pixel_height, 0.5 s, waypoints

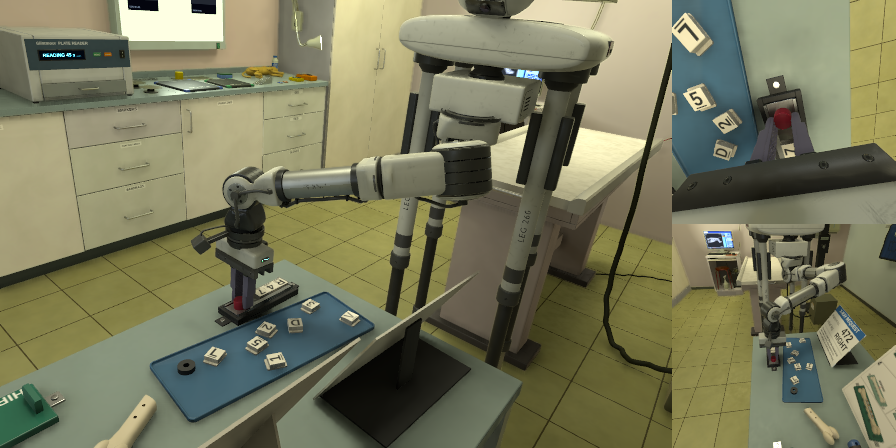R -140 520 777, -3 100 -3, -76 -1 64, 20. Camera 552, 3 41 91, 100 -8 0

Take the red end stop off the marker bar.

R242298029492500506480
